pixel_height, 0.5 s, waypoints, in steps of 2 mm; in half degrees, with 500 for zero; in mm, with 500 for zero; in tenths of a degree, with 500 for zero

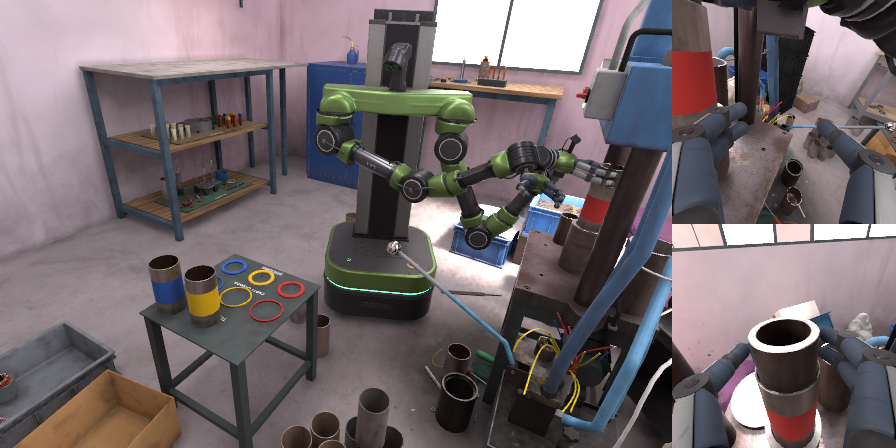R 778 328 1030, 86 10 -50, -50 0 -87, 76, tips 0 -47 146, 12 46 146, -12 46 146. L 655 438 1102, -20 14 -97, -97 -13 18, 77, tips 0 46 145, 12 -48 147, -12 -48 147. Base. Camera 1119, 2 45 89, 100 -4 0

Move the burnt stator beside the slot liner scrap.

R608173395500500500499t500500500i500500500m500500500 L490245277542516538508t500505500i500499500m500497500 B500500500
